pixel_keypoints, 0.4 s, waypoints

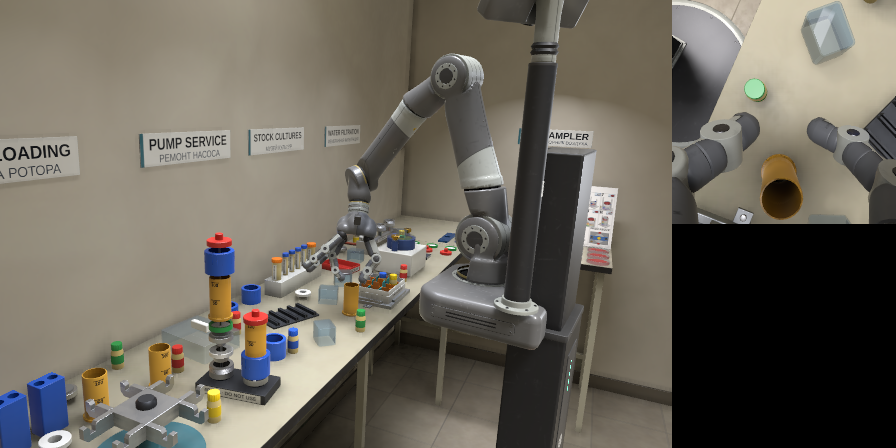R 44 140 1439, -10 97 -21, -99 -9 8, 36, tips 0 -31 175, 30 125 157, 0 28 178, -30 123 158. Base. Camera 595, 3 -98 -22

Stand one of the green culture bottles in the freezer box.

R520534483534599485515600470t500500500i500500500m500500500r500502498 B500500500
